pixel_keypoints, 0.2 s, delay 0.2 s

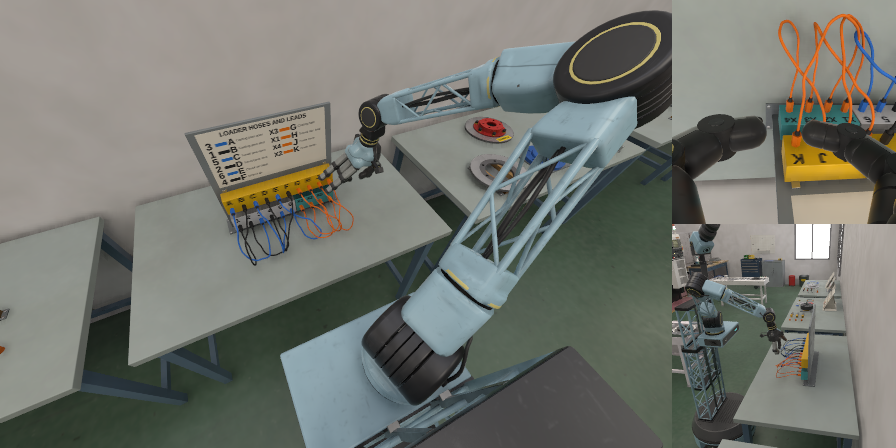R 71 -168 948, -17 51 84, -90 27 -35, 28, tips 0 -26 158, 30 125 157, 0 25 160, -30 124 158. Base. Camera 914, 0 -62 -78

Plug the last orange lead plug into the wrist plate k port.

R536393443539427453521434451t500489501i500500500m500509500r500501499 B500500500
